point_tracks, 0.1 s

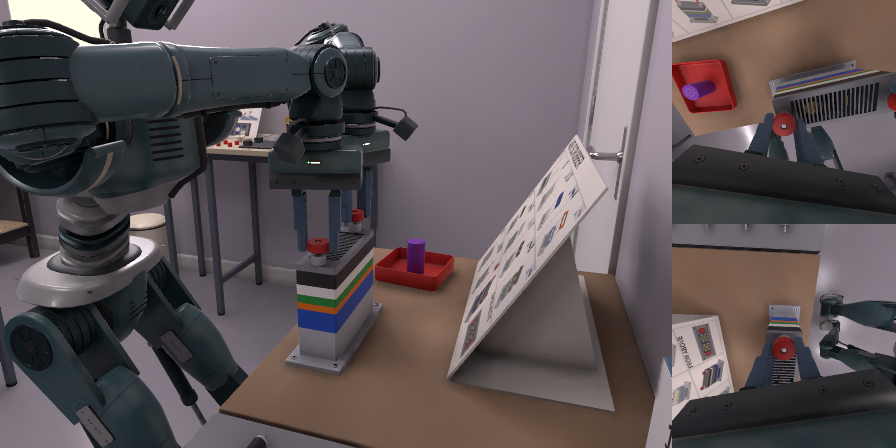R -23 22 670, 1 96 30, -100 -2 9, 29. L 28 -19 801, 1 95 31, -73 22 -65, 29. Base. Camera 393, -1 -95 -30
0: (315.2, 146.9, 0.635)
1: (336.3, 240.5, 0.668)
2: (298.4, 239.8, 0.673)
10: (353.3, 132.0, 0.764)
11: (342.0, 213.9, 0.785)
12: (364.6, 207.4, 0.817)
base: (0.000, 0.000, 0.000)

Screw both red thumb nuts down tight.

0: (315.5, 146.7, 0.635)
1: (339.4, 236.6, 0.682)
2: (295.3, 242.6, 0.662)
10: (353.5, 132.0, 0.763)
11: (346.5, 216.1, 0.773)
12: (359.8, 205.6, 0.826)
